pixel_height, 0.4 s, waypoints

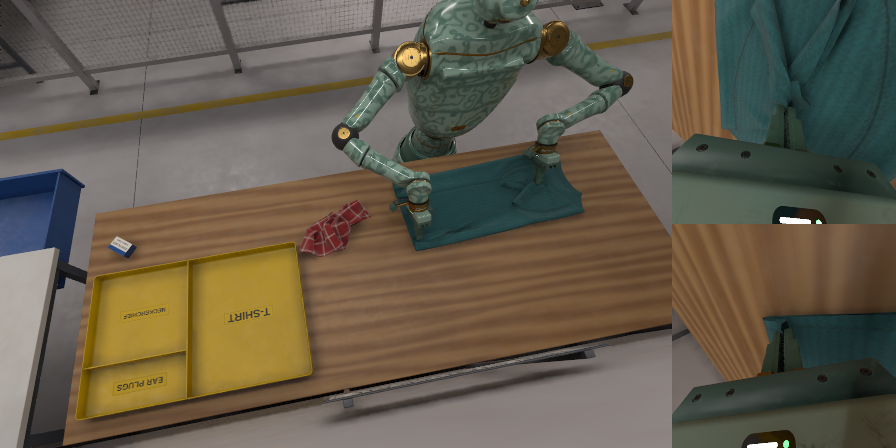R 269 1106 468, 13 86 -49, -19 50 84, 4. L 743 1102 692, 10 87 -49, -20 50 84, 4. Base. Camera 1137, -2 91 42, 100 3 0

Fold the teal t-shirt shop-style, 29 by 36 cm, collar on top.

R417233029500500500498 L534177033502500500499 B500500500
